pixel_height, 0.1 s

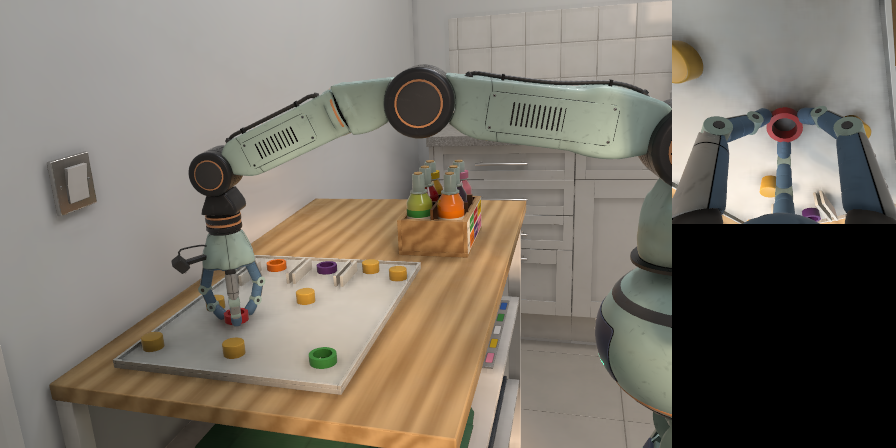R -210 451 1055, 0 100 0, -20 0 98, 36, tips 0 -25 146, 22 13 146, -24 14 146. Base. Camera 478, -2 28 96, 100 8 0

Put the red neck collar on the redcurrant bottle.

R240298045500500500485t500511496i486492494m514492494 B500500500
